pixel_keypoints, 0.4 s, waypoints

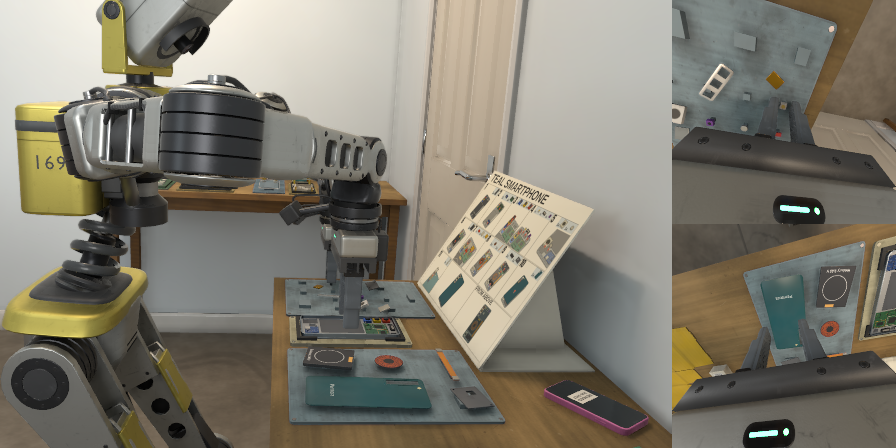R 17 120 823, -5 97 22, -10 -22 97, 40. L -11 113 1324, -5 97 22, -9 -22 97, 17. Base. Camera 423, 5 -97 -22

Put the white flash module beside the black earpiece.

R517502500514642500509618500 L497496500493572498495578502 B500500500
